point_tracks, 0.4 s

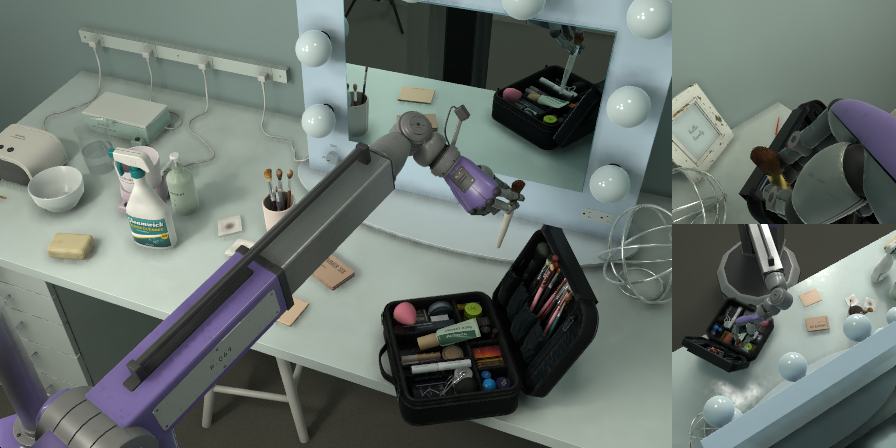R 332 -49 1477, 79 26 56, 27 67 -69, 6, tips 15 36 122, 24 56 122, 7 58 123, -8 28 64, -17 31 57. Camera 1290, -4 -74 -67
0: (468.1, 177.8, 1.410)
1: (509.7, 192.1, 1.486)
2: (515.6, 201.1, 1.468)
3: (0.015, 0.036, 0.122)
4: (0.024, 0.056, 0.122)
5: (0.007, 0.058, 0.123)
6: (-0.008, 0.028, 0.064)
7: (-0.017, 0.031, 0.057)

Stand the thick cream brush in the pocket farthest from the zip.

0: (478.3, 176.5, 1.408)
1: (523.0, 196.2, 1.474)
2: (526.8, 203.0, 1.460)
3: (0.016, 0.047, 0.118)
4: (0.023, 0.054, 0.121)
5: (0.006, 0.050, 0.120)
6: (-0.008, 0.029, 0.063)
